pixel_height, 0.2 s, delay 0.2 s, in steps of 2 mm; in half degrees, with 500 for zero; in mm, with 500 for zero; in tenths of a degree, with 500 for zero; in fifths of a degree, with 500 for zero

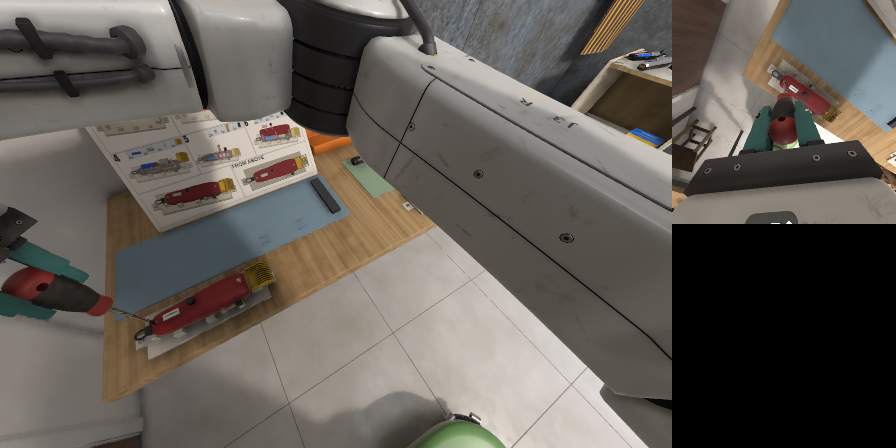R -313 245 86, 0 100 0, 25 0 97, 31. Base. Head -28 54. Camera 1304, 0 81 58, 100 0 0

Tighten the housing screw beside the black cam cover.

R055287529500605500495 B500500500
